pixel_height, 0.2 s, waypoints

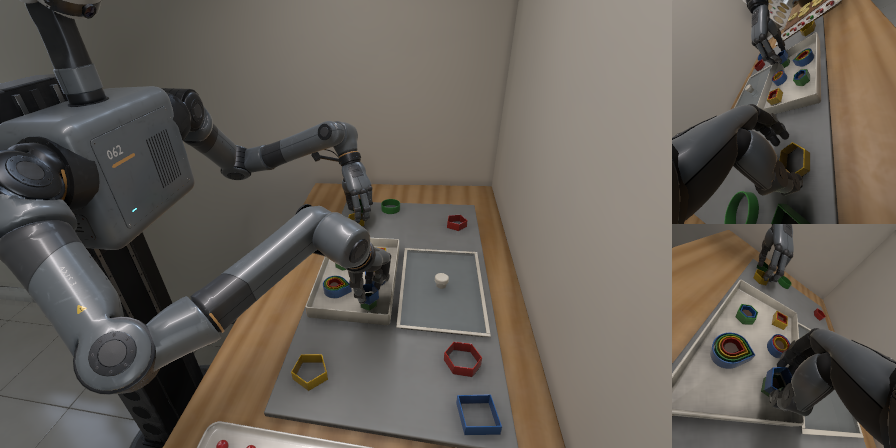R 20 545 611, 0 100 -1, 51 1 86, 32, tips 16 21 123, 26 70 125, 6 70 125, -14 42 57. L 10 552 956, 1 100 1, -35 -1 94, 56, tips 17 -10 124, 27 -82 125, 6 -83 125, -13 -40 66. Base. Camera 606, -5 53 85, 100 9 0

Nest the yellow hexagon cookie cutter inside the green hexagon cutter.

R367292049500500500485t501511498i499494499m500494498r500499501 L355213043500500500492t500496500i500505500m500505500r500500500 B500500500
